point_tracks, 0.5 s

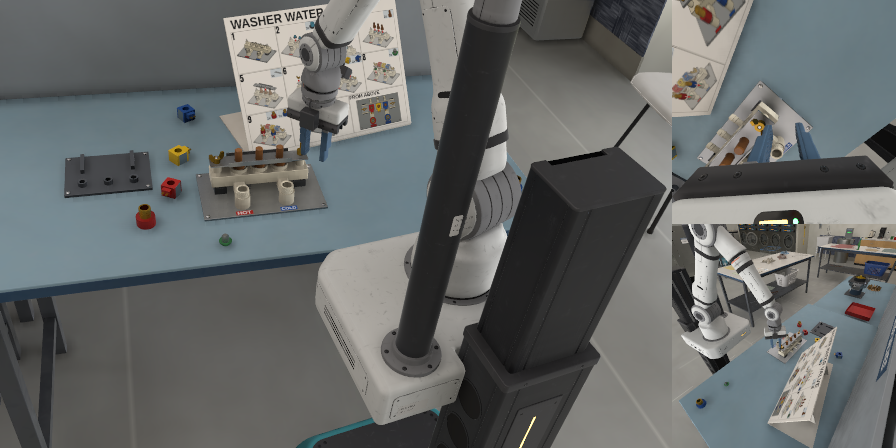R -43 -147 1393, -9 75 66, 89 36 -30, 32. Base. Camera 893, 9 -75 -65
0: (317.7, 98.6, 1.314)
1: (302.4, 146.0, 1.400)
2: (324.8, 154.4, 1.385)
base: (0.000, 0.000, 0.000)

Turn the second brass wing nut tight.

0: (306.6, 92.5, 1.328)
1: (292.1, 139.9, 1.414)
2: (314.2, 148.1, 1.399)
